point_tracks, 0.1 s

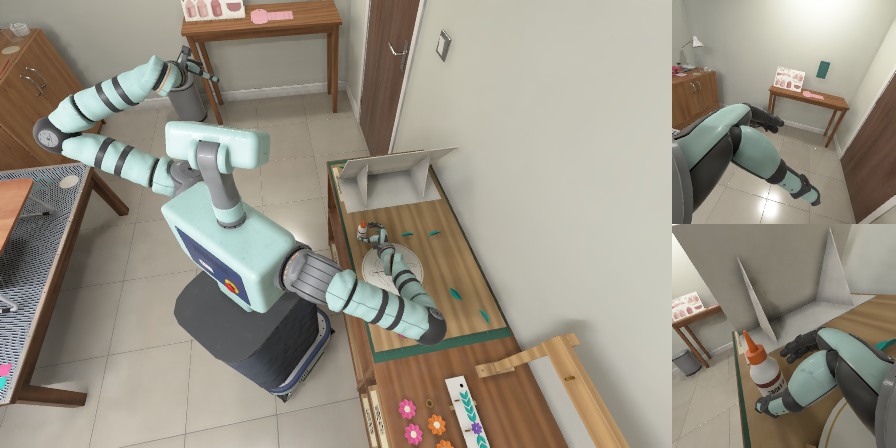R 116 29 1184, -74 -18 65, 58 -67 47, 60, tips 13 3 104, 18 76 106, 3 76 105. L -385 -455 926, 60 -14 79, 67 63 -40, 81, tips 13 10 103, 18 -89 104, 3 -89 105. Base. Camera 1065, 1 -55 -83
0: (392.0, 237.2, 1.106)
1: (359.5, 237.8, 1.165)
2: (370.6, 223.6, 1.203)
3: (0.013, 0.003, 0.104)
4: (0.018, 0.076, 0.106)
5: (0.003, 0.076, 0.105)
10: (165.0, 60.0, 0.831)
11: (215.0, 78.5, 0.905)
12: (198.1, 64.1, 0.946)
13: (0.013, 0.010, 0.103)
14: (0.018, -0.089, 0.104)
15: (0.003, -0.089, 0.105)
base: (0.000, 0.000, 0.000)

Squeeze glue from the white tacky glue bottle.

0: (389.0, 236.7, 1.115)
1: (357.0, 237.4, 1.175)
2: (368.2, 223.2, 1.212)
4: (0.018, 0.075, 0.106)
10: (164.9, 60.0, 0.831)
11: (215.0, 78.5, 0.905)
12: (198.1, 64.1, 0.945)
